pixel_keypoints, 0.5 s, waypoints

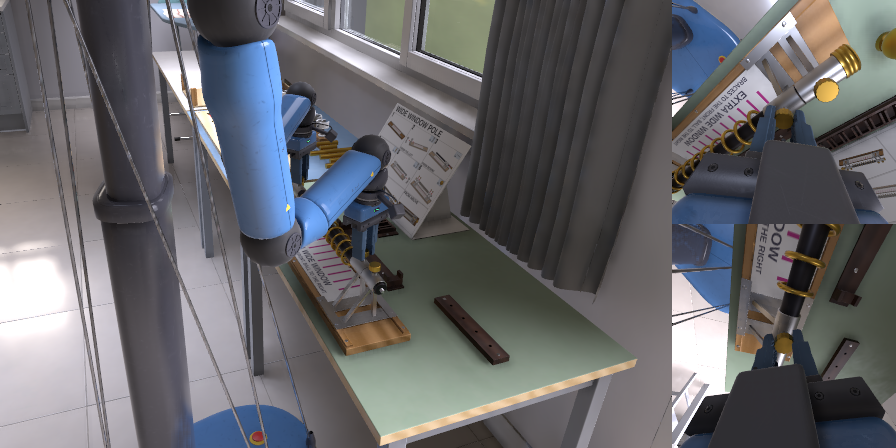R 60 58 1247, -4 88 47, 66 -33 68, 24. L -100 -130 1585, -4 89 46, 46 -39 80, 24. Base. Camera 781, 4 -88 -46

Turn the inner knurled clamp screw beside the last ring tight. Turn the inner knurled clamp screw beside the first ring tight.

R530464500518536516535541484 L464366500469429488457427512 B500501500
